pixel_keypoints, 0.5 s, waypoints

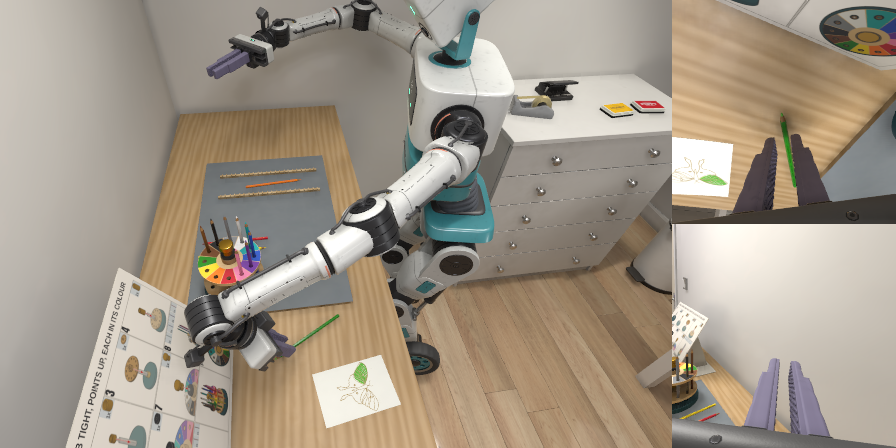R -324 -406 1035, -59 63 -50, -81 -44 40, 13. L -108 257 816, 35 42 84, -62 -57 54, 19. Base. Camera 1640, 2 -70 -71

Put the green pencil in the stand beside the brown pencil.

R410244500383275500375270500 L420671523 B500500500
